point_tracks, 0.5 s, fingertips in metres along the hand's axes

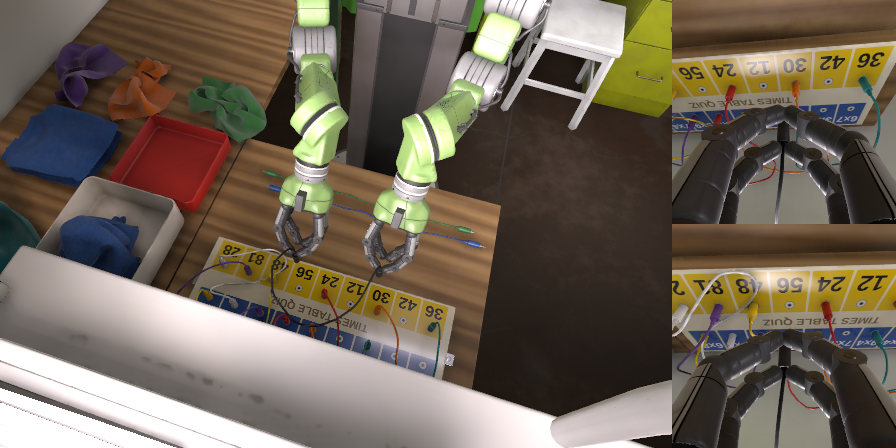R -71 39 866, -18 83 53, 95 28 -12, 0, tips 18 -6 147, 18 6 147, -18 9 147, -18 -9 147. L 91 66 836, -20 80 57, 91 36 -18, 0, tips 18 6 147, 18 -6 148, -18 -9 147, -18 9 148. Base. Camera 942, 2 -48 -88
0: (307.0, 189.1, 0.803)
1: (293.3, 241.8, 0.867)
2: (303.1, 244.8, 0.865)
3 thumb: (0.018, -0.006, 0.147)
4 index: (0.018, 0.006, 0.147)
5 middle: (-0.018, 0.009, 0.147)
6 ring: (-0.018, -0.009, 0.147)
10: (402.6, 205.5, 0.768)
11: (389.0, 260.2, 0.834)
12: (379.0, 256.1, 0.838)
13 thumb: (0.018, 0.006, 0.147)
14 index: (0.018, -0.006, 0.148)
15 middle: (-0.018, -0.009, 0.147)
16 ring: (-0.018, 0.009, 0.148)
base: (0.000, 0.000, 0.000)

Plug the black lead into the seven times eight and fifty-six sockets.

0: (308.0, 215.3, 0.841)
1: (295.1, 264.5, 0.904)
2: (304.6, 267.4, 0.901)
3 thumb: (0.018, -0.001, 0.145)
4 index: (0.018, -0.001, 0.144)
5 middle: (-0.018, 0.003, 0.145)
6 ring: (-0.018, -0.002, 0.144)
10: (395.3, 218.0, 0.775)
11: (382.4, 271.5, 0.841)
12: (372.5, 267.5, 0.844)
13 thumb: (0.018, 0.001, 0.145)
14 index: (0.018, 0.002, 0.145)
15 middle: (-0.018, -0.002, 0.145)
16 ring: (-0.018, 0.001, 0.145)
